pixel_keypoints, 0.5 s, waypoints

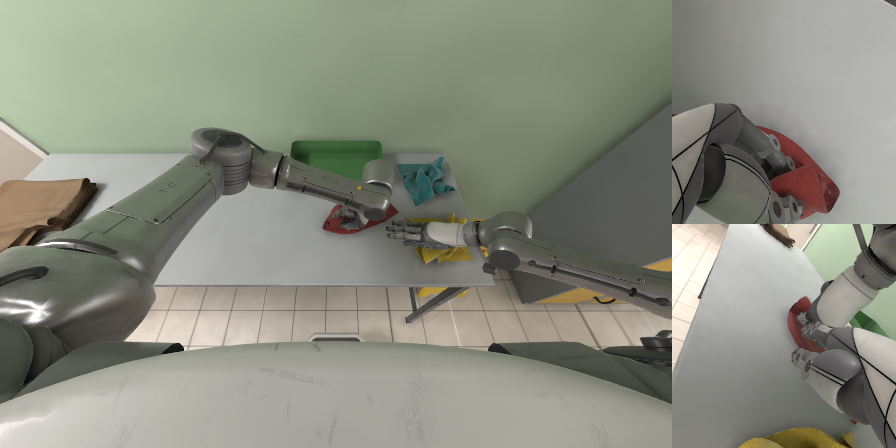R 256 81 682, -15 48 87, -90 -42 8, 39, tips 30 105 101, 29 155 105, 4 165 110, -19 157 106. L 5 -18 739, -74 5 68, -55 -63 -55, 6, tips 17 -39 134, 25 -61 135, 7 -62 135, -11 -56 132. Base. Head 0 57. Camera 1454, 0 -54 -84

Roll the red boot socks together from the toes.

Rt500499501m500500500r500500500 L538483506505491502508494495t501488496i499506498m500503499r500500500 E500500
